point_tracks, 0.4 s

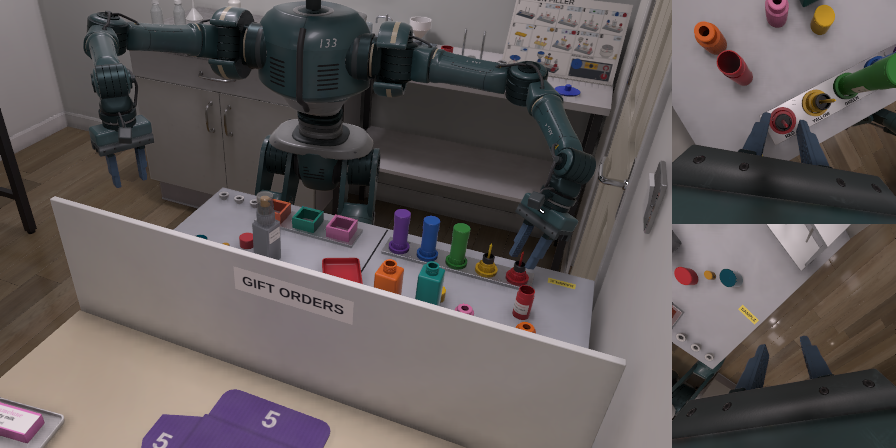R -430 -98 1248, -3 83 56, -79 32 -52, 45. L 385 68 1229, -35 86 37, -46 -50 74, 37. Base. Camera 795, 3 -83 -56
0: (118.8, 123.1, 1.182)
1: (143.6, 171.9, 1.265)
2: (113.5, 180.7, 1.232)
10: (551.0, 205.1, 1.185)
11: (513.2, 248.6, 1.250)
12: (532.4, 263.7, 1.208)
base: (0.000, 0.000, 0.000)

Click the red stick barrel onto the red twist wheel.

10: (552.7, 183.0, 1.136)
11: (514.7, 232.9, 1.194)
12: (544.4, 247.1, 1.156)
